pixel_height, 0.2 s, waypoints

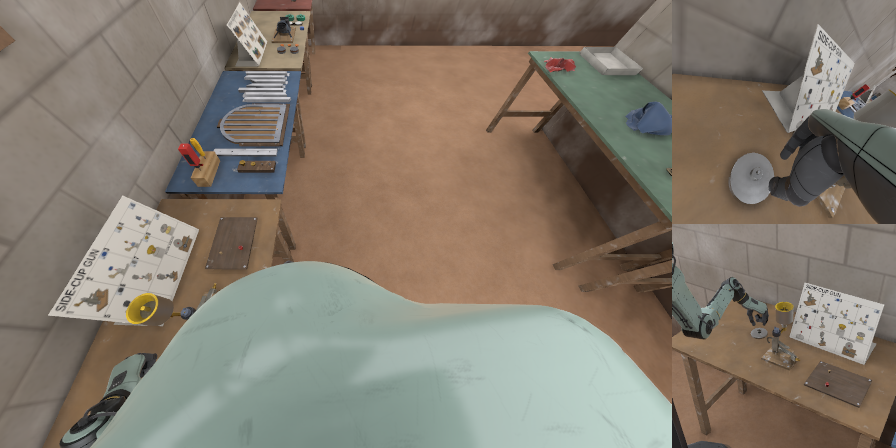R -593 854 -62, 0 100 1, -53 -1 85, 19, tips 20 29 149, 20 83 150, 8 53 90, -13 48 80. Base. Camera 942, 0 87 50, 100 0 0

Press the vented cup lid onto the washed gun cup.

R149375068500500500499t500500500i500500500r500500499 B500500500
